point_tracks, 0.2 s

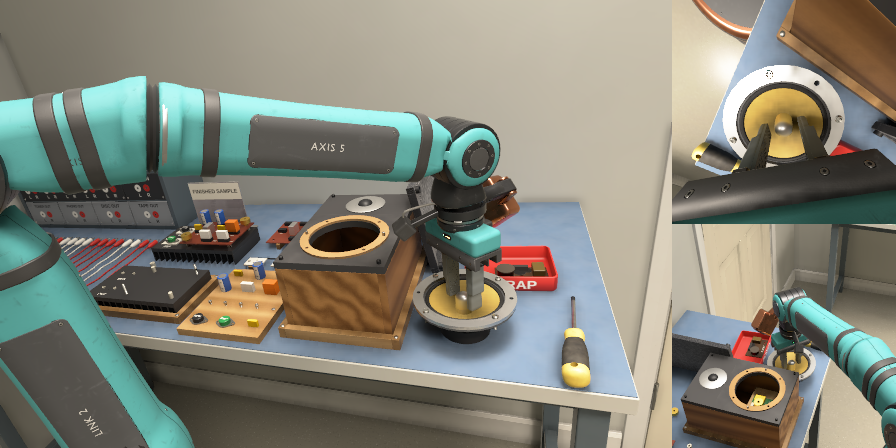R 193 106 688, 15 90 41, -42 -32 85, 38. Camera 476, -15 -90 -42
0: (459.4, 221.6, 0.638)
1: (475.6, 301.8, 0.663)
2: (450.0, 284.5, 0.713)

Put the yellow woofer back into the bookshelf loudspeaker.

0: (459.5, 224.7, 0.640)
1: (475.8, 304.6, 0.665)
2: (450.3, 287.1, 0.714)
